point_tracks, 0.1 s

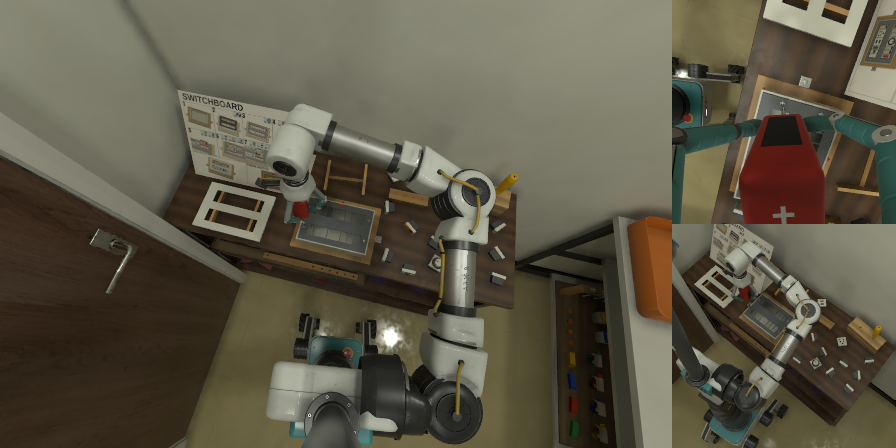R -95 -39 824, -3 33 94, 47 -83 30, 38, tips 0 -29 198, 26 11 198, -16 10 197. Base. Camera 954, 0 -36 -93
0: (298.0, 191.1, 0.711)
1: (296.7, 217.7, 0.815)
2: (307.0, 201.0, 0.833)
3: (0.000, -0.029, 0.198)
4: (0.026, 0.011, 0.198)
5: (-0.016, 0.010, 0.197)
base: (0.000, 0.000, 0.000)

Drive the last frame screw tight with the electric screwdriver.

0: (314.9, 193.5, 0.701)
1: (313.7, 218.5, 0.807)
2: (318.8, 205.0, 0.821)
3: (0.000, 0.005, 0.186)
4: (-0.015, -0.011, 0.180)
5: (0.017, -0.009, 0.180)
